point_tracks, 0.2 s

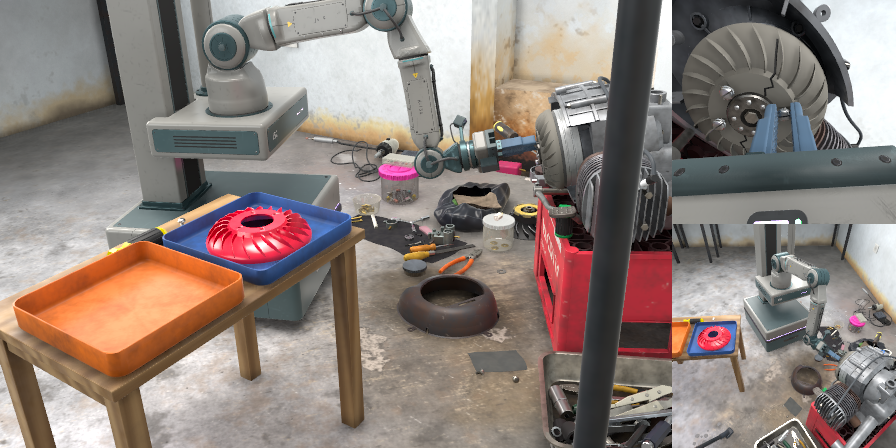R 430 -178 1578, 96 -16 -21, -26 -40 -88, 13. Base. Camera 952, -6 -91 -42
0: (474.7, 152.6, 1.604)
1: (529.3, 146.3, 1.593)
2: (529.0, 138.9, 1.564)
base: (0.000, 0.000, 0.000)

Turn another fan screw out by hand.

0: (474.2, 152.8, 1.605)
1: (529.4, 149.2, 1.586)
2: (528.2, 138.2, 1.572)
